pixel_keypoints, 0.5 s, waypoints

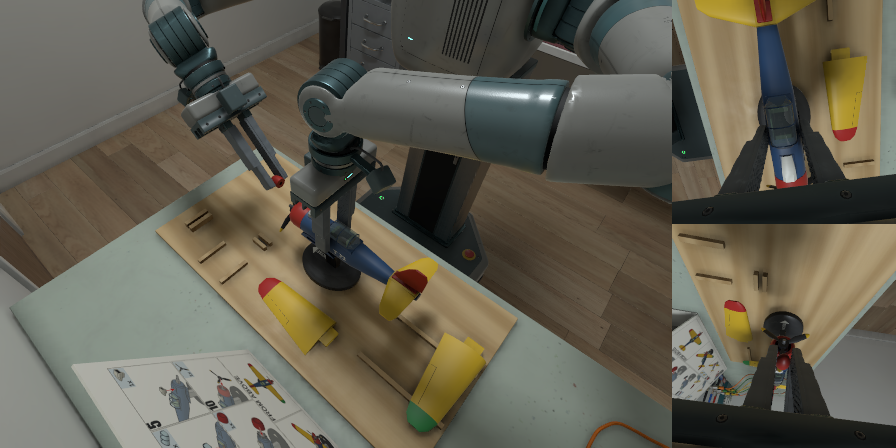R -108 -80 672, 52 81 28, 66 -59 48, 18. L -4 17 645, -2 62 79, -66 58 -47, 42. Base. Camera 1427, 2 -62 -79

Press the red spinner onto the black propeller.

R400354520436448525444439512 L498439499487527505505502495 B500500500
